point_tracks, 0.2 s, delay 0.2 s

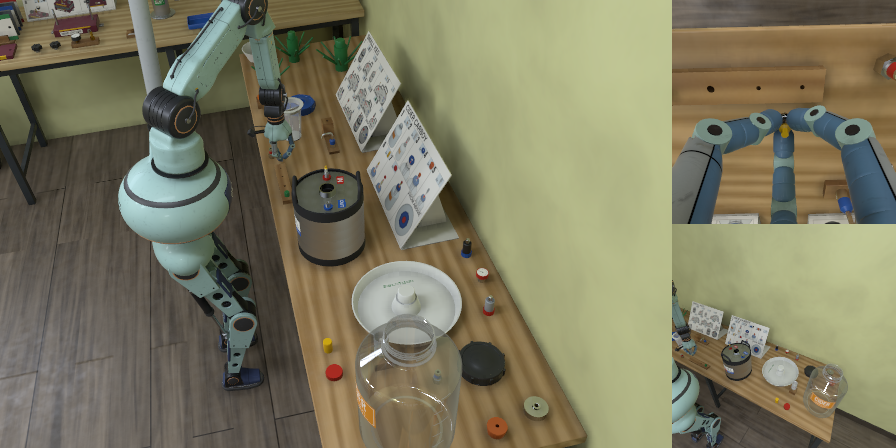R -192 -240 2317, 6 73 68, 33 -66 68, 6, tips 0 -10 146, 10 5 146, -9 5 146. Base. Camera 1460, -6 -74 -67
0: (276.3, 126.7, 2.236)
1: (279.1, 157.1, 2.309)
2: (281.9, 152.8, 2.326)
3: (0.000, -0.010, 0.146)
4: (0.010, 0.005, 0.146)
5: (-0.009, 0.005, 0.146)
base: (0.000, 0.000, 0.000)

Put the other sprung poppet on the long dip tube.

0: (285.0, 121.6, 2.139)
1: (287.8, 153.1, 2.213)
2: (290.3, 149.7, 2.227)
3: (0.000, -0.007, 0.144)
4: (0.006, 0.003, 0.143)
5: (-0.005, 0.003, 0.143)
